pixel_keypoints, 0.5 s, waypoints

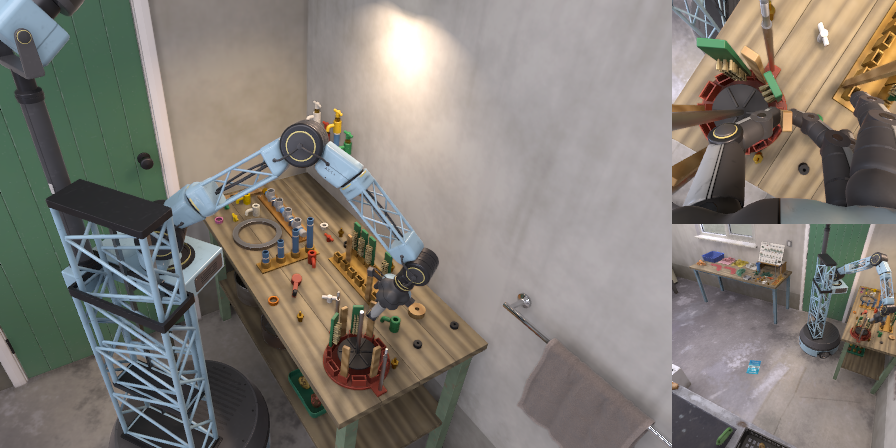R 118 272 1550, -42 56 72, 47 -54 70, 4, tips 0 -14 175, 30 95 176, 0 13 178, -30 95 176. Base. Camera 1291, 5 -80 -59

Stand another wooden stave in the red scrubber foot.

R554606505534633507536629503t500518492i500500500m500472485r500500500 B500500500
